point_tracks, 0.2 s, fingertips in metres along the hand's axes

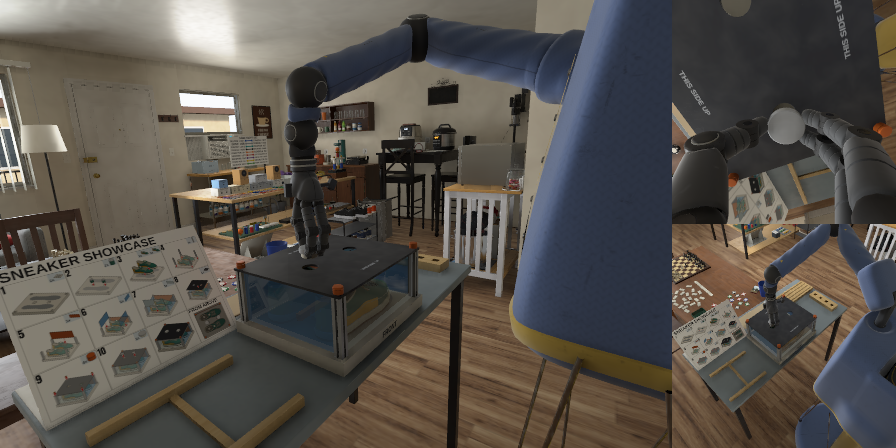R -66 51 874, 5 98 21, 47 17 -87, 40, tips 0 -31 176, 15 32 178, -15 32 178. Base. Camera 476, -4 -97 -23
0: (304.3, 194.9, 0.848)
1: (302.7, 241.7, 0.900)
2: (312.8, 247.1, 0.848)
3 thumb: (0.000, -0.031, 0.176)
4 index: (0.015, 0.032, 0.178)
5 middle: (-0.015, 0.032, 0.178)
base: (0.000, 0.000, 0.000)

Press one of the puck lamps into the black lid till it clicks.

0: (303.7, 203.4, 0.853)
1: (304.2, 250.0, 0.899)
2: (311.7, 254.4, 0.860)
3 thumb: (0.000, -0.012, 0.170)
4 index: (0.015, 0.016, 0.174)
5 middle: (-0.015, 0.015, 0.174)
